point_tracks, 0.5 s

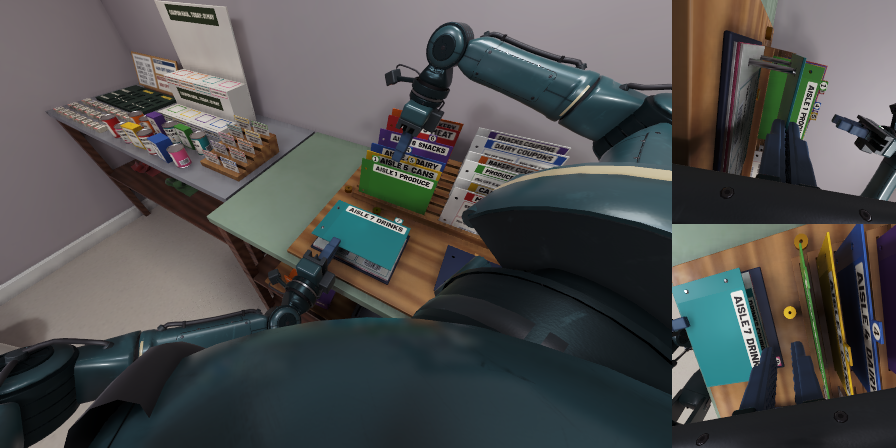R 149 -165 539, -20 64 74, 50 -59 64, 16. L -3 48 549, 48 -66 58, 0 -66 -75, 2. Base. Head -35 49. Camera 514, 0 -66 -75
0: (423.3, 100.1, 0.450)
1: (395.8, 156.0, 0.528)
2: (400.7, 150.0, 0.550)
10: (306.2, 283.7, 0.480)
11: (333.9, 240.3, 0.541)
12: (334.0, 245.6, 0.557)
base: (0.000, 0.000, 0.000)
head: (-0.619, 0.852)

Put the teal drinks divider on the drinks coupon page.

0: (483.6, 86.9, 0.459)
1: (445.3, 141.9, 0.541)
2: (448.2, 136.1, 0.563)
10: (306.2, 284.3, 0.484)
11: (333.7, 241.3, 0.545)
12: (333.7, 246.2, 0.560)
